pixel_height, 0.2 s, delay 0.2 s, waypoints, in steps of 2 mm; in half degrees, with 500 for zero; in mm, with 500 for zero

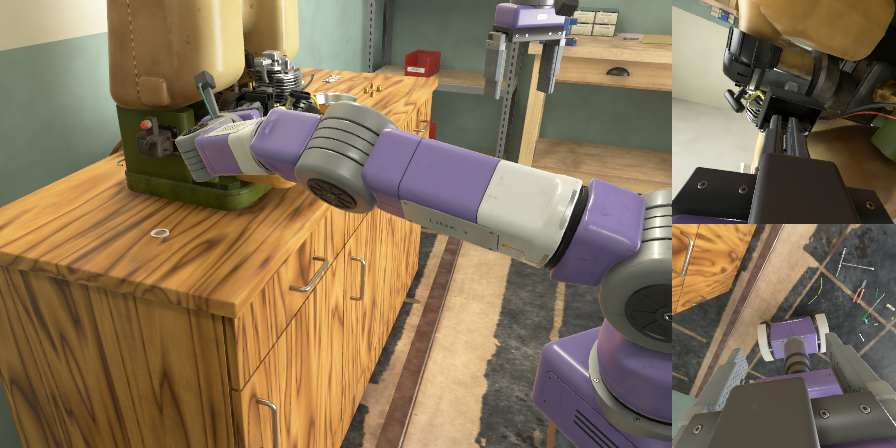R 291 201 895, 0 100 0, 92 0 39, 94. L -149 276 1008, 17 0 99, -97 18 17, 8. Camera 1315, 0 44 90, 100 -1 0

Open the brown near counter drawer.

R518086557 L252110520510500556493
